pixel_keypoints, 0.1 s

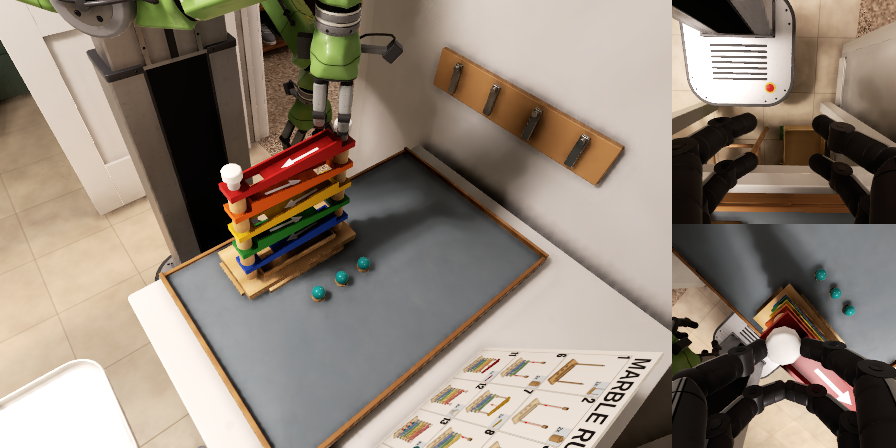R -7 -165 663, -6 64 76, -5 76 -64, 21, tips 18 -18 146, 18 19 146, -18 5 141, -18 -4 141. L -67 -173 975, -11 59 80, 79 -44 43, 44, tips 19 30 146, 18 -30 147, -18 -30 146, -18 30 147. Base. Camera 1446, 6 -65 -76

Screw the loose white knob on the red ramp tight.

R499234504497336496492349511t500533481i500456471m500471480r500528481 L474327500480382498460395501t500500500i500500500m500500500r500500500
